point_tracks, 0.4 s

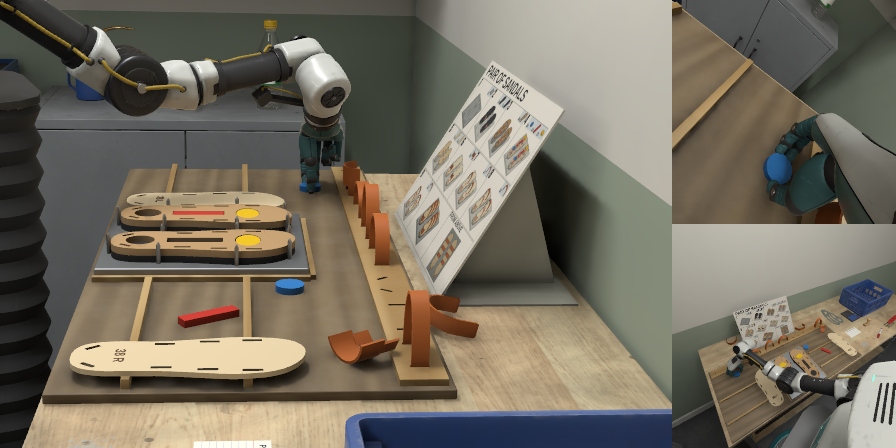R -45 -73 1980, -3 96 29, -5 -29 96, 31, tips 15 25 124, 23 72 125, 6 71 125, -10 41 59, -21 40 53. Base. Camera 525, 3 -96 -29
0: (311.1, 114.7, 1.945)
1: (310.1, 185.3, 1.956)
2: (309.4, 177.9, 2.005)
3: (0.015, 0.025, 0.124)
4: (0.023, 0.072, 0.125)
5: (0.006, 0.071, 0.125)
6: (-0.010, 0.041, 0.059)
7: (-0.021, 0.040, 0.053)
base: (0.000, 0.000, 0.000)

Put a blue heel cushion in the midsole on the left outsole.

0: (308.3, 98.4, 1.911)
1: (307.4, 169.2, 1.929)
2: (307.0, 164.0, 1.964)
3: (0.016, 0.037, 0.121)
4: (0.022, 0.064, 0.124)
5: (0.006, 0.065, 0.123)
6: (-0.010, 0.042, 0.057)
7: (-0.021, 0.041, 0.051)
